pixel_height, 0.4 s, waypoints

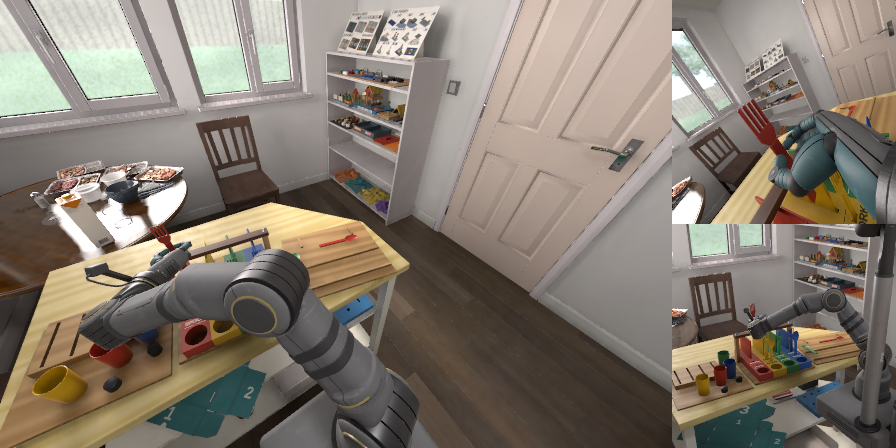R -404 417 415, -59 27 76, 78 -4 62, 3, tips 14 29 90, 15 52 91, 5 38 55. Base. Head -33 39. Camera 661, 0 63 77, 100 0 0

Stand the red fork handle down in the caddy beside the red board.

R162256241505508512497t500501500i500498500m500499502 B500500500
